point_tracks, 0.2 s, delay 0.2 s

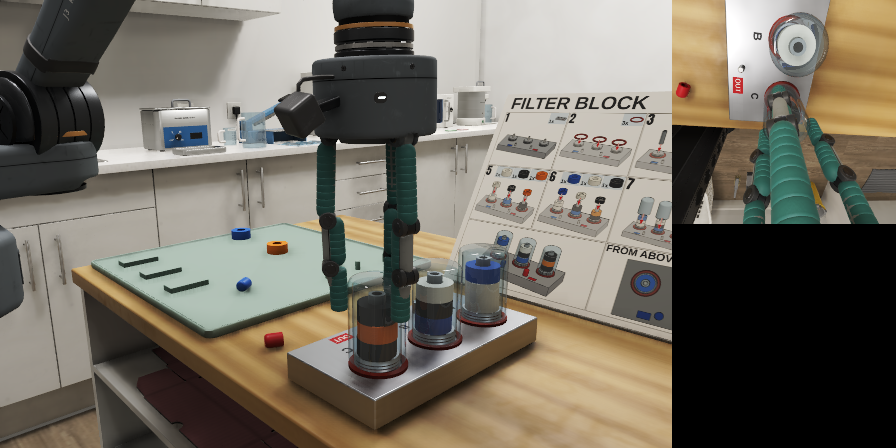R 36 61 494, 3 98 22, 100 -3 1, 50. Base. Camera 267, -2 -98 -22
0: (374.3, 155.7, 0.467)
1: (336.1, 293.7, 0.493)
2: (415.9, 291.1, 0.494)
base: (0.000, 0.000, 0.000)

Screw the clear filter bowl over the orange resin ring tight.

0: (374.7, 155.6, 0.468)
1: (351.2, 284.1, 0.518)
2: (403.3, 301.5, 0.470)
